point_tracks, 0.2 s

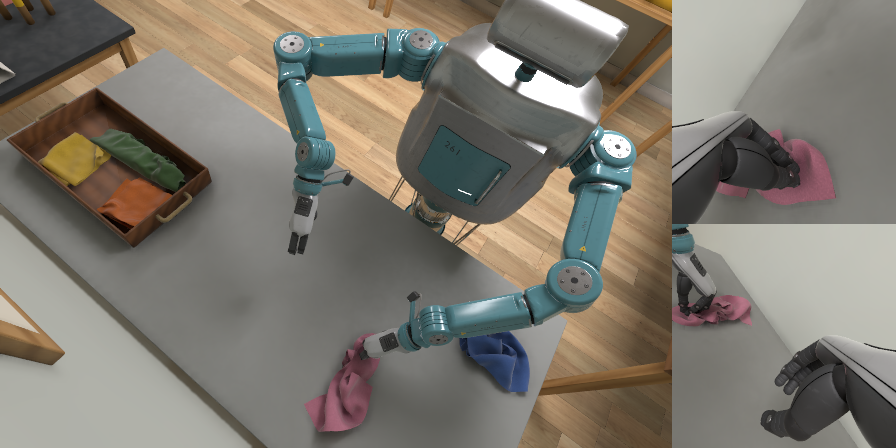R -84 42 895, -15 57 81, -24 78 -59, 32, tips 15 23 124, 21 71 125, 4 71 125. L 93 327 953, -12 47 87, 94 -23 26, 0, tips 15 -42 126, 21 -52 126, 4 -52 125. Base. Camera 1792, 12 -47 -87
0: (304.6, 211.0, 0.797)
1: (303.8, 231.7, 0.910)
2: (297.6, 248.7, 0.880)
3: (0.015, 0.023, 0.124)
4: (0.021, 0.071, 0.125)
5: (0.004, 0.071, 0.125)
10: (381.5, 339.1, 0.848)
11: (374.1, 346.8, 0.956)
12: (367.1, 349.2, 0.950)
13: (0.015, -0.042, 0.126)
14: (0.021, -0.052, 0.126)
15: (0.004, -0.052, 0.125)
base: (0.000, 0.000, 0.000)

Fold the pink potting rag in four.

0: (304.6, 211.2, 0.797)
1: (303.8, 231.7, 0.910)
2: (297.6, 248.9, 0.879)
10: (383.3, 338.5, 0.843)
11: (375.7, 346.3, 0.951)
12: (368.7, 348.7, 0.946)
13: (0.015, -0.048, 0.125)
14: (0.021, -0.047, 0.124)
15: (0.004, -0.048, 0.125)
